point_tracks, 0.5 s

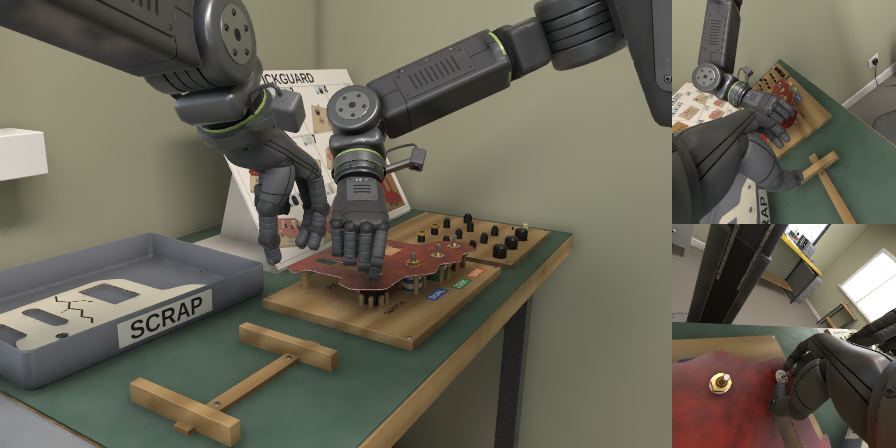R 40 63 693, -1 98 19, 3 19 -98, 10, tips 14 23 90, 15 56 92, 5 36 62, -8 34 55, -18 33 50. L -41 19 556, 0 97 26, -52 22 -82, 40, tips 13 -13 104, 20 -66 105, 6 -65 105, -8 -34 56, -18 -33 50. Base. Camera 273, 1 -96 -26
0: (372.0, 173.7, 0.670)
1: (368.9, 274.4, 0.708)
2: (371.0, 281.8, 0.678)
3: (0.014, 0.023, 0.090)
4: (0.015, 0.056, 0.092)
5: (0.005, 0.036, 0.062)
6: (-0.008, 0.034, 0.055)
7: (-0.018, 0.033, 0.050)
10: (288.5, 111.3, 0.524)
11: (270.8, 251.9, 0.531)
12: (308.7, 235.7, 0.580)
13: (0.013, -0.013, 0.104)
14: (0.020, -0.066, 0.105)
15: (0.006, -0.065, 0.105)
16: (-0.008, -0.034, 0.056)
17: (-0.018, -0.033, 0.050)
base: (0.000, 0.000, 0.000)

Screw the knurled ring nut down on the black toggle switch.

0: (379.0, 172.3, 0.671)
1: (378.0, 273.8, 0.705)
2: (365.8, 277.6, 0.688)
3: (0.014, 0.028, 0.089)
4: (0.015, 0.052, 0.090)
5: (0.005, 0.036, 0.060)
6: (-0.008, 0.034, 0.053)
7: (-0.018, 0.033, 0.048)
10: (290.1, 110.6, 0.525)
11: (272.5, 251.0, 0.532)
12: (309.9, 235.0, 0.581)
14: (0.020, -0.065, 0.105)
15: (0.005, -0.066, 0.105)
16: (-0.009, -0.034, 0.056)
17: (-0.017, -0.033, 0.050)
